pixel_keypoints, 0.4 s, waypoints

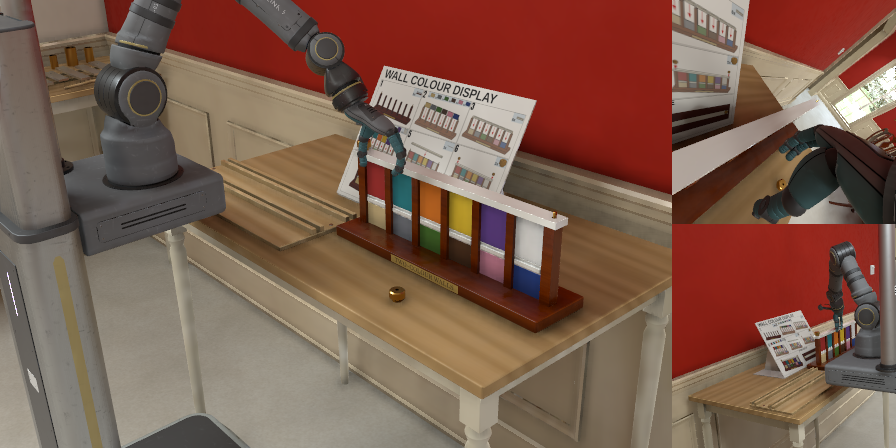R 79 -105 1432, 4 91 41, 79 23 -57, 60, tips 13 3 105, 20 76 105, 5 75 105. Base. Camera 1461, -5 -91 -41

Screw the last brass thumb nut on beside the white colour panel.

R546343481524442470572443493t499500500i500500500m500501500 B500500500
